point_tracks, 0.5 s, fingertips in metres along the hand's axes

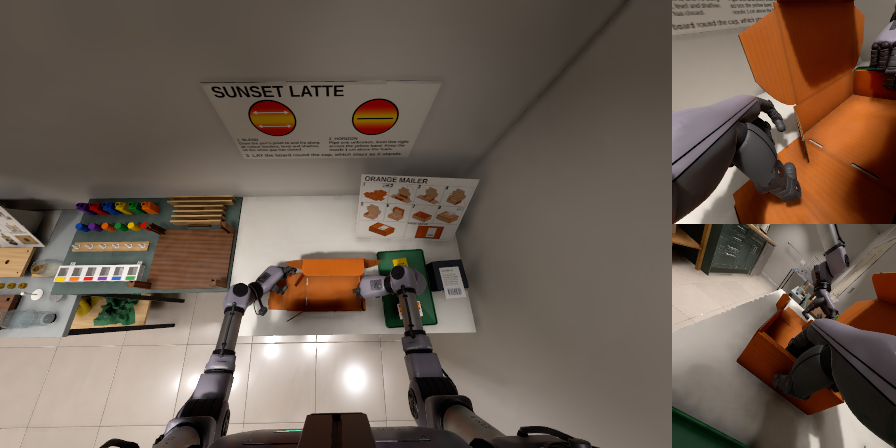R 105 270 900, -21 35 91, -97 1 -23, 6, tips 16 37 124, 21 58 124, 5 58 124, -12 43 55, -28 41 51. L -180 221 918, 48 29 83, -39 91 -9, 30, tips 16 -15 108, 24 -77 110, 5 -44 75, -11 -40 66, -27 -37 60. Base. Camera 976, 0 -36 -93
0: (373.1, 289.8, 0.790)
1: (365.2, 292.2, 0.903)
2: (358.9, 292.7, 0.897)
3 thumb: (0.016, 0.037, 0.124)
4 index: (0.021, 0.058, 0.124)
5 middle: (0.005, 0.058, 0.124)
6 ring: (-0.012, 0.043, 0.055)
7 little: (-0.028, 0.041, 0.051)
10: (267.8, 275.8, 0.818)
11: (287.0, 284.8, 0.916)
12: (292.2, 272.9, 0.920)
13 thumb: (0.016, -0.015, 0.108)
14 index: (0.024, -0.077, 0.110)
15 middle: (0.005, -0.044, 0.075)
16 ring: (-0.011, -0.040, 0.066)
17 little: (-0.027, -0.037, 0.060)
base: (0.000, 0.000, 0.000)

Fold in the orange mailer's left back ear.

0: (372.4, 290.3, 0.800)
1: (364.0, 293.4, 0.911)
2: (359.0, 293.8, 0.906)
3 thumb: (0.016, 0.046, 0.121)
4 index: (0.022, 0.054, 0.123)
5 middle: (0.005, 0.056, 0.123)
6 ring: (-0.012, 0.043, 0.056)
10: (269.6, 283.5, 0.813)
11: (289.6, 289.3, 0.913)
12: (294.5, 277.4, 0.914)
13 thumb: (0.015, -0.016, 0.108)
15 middle: (0.005, -0.044, 0.074)
16 ring: (-0.011, -0.040, 0.067)
17 little: (-0.027, -0.038, 0.060)
